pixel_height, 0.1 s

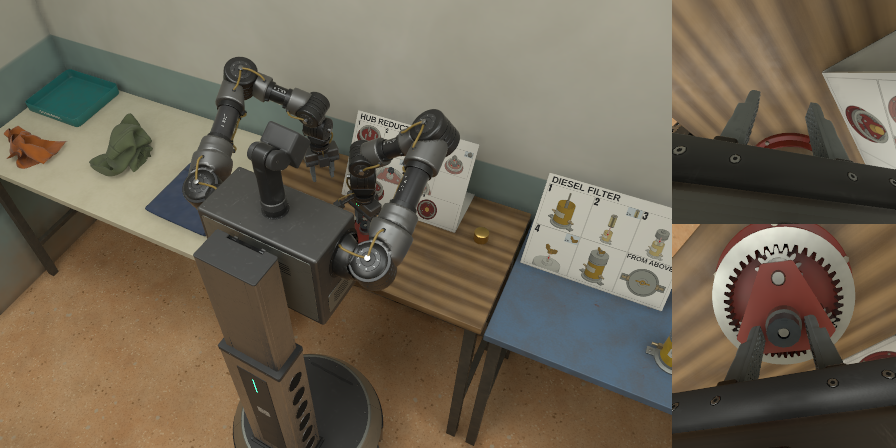R 4 1461 1283, 0 100 0, -63 0 78, 44. L -130 1434 1484, 0 100 0, 95 0 30, 50. Base. Camera 1565, -5 75 66, 100 6 0

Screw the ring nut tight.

R364224104500500500462 L322174131500500500500 B500500500
